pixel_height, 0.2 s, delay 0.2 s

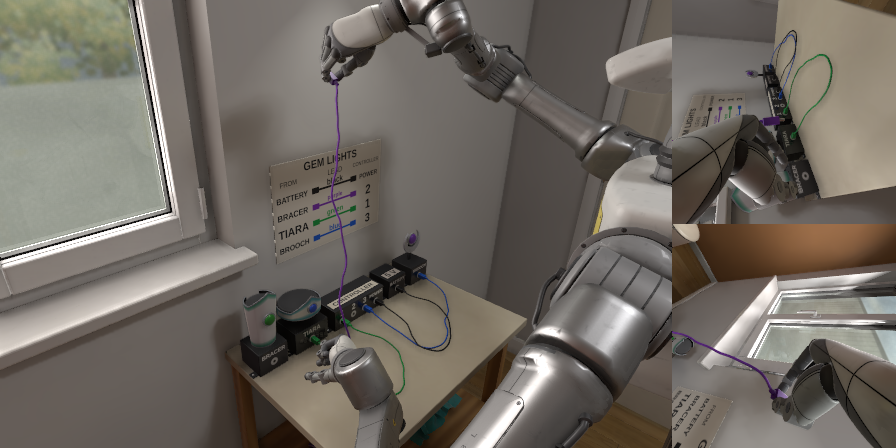R -6 80 875, -37 64 67, -88 -1 -48, 1, tips 17 38 133, 18 61 134, 7 49 67, -11 47 60. L -47 657 704, -70 61 35, -45 0 -89, 16, tips 15 -28 134, 16 -74 135, 7 -47 80, -11 -43 71. Base. Camera 777, 0 41 91, 100 1 0

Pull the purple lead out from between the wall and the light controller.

R309090674494504496499t497528487i506471484m500500500r500500500 L316368121t501500500i500500500m500500500r500500500 B500500500
